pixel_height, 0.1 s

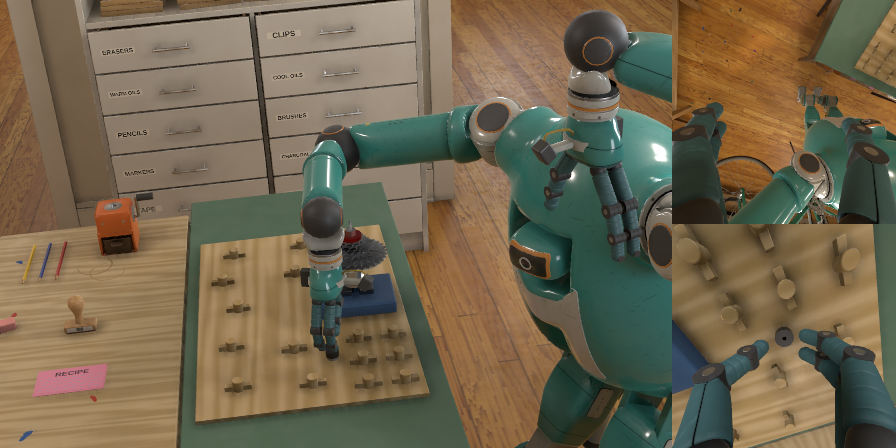R -85 1037 1519, -1 100 -6, -24 -6 -97, 33, tips 0 -26 145, 12 24 146, -12 24 147. L 269 622 1127, 0 100 0, -42 0 91, 126, tips 0 75 145, 12 -74 147, -12 -74 147. Base. Camera 1092, -3 47 88, 100 7 0

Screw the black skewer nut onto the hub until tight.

R330337051500499501501t500500500i500500500m500500500 L586221470 B500500500
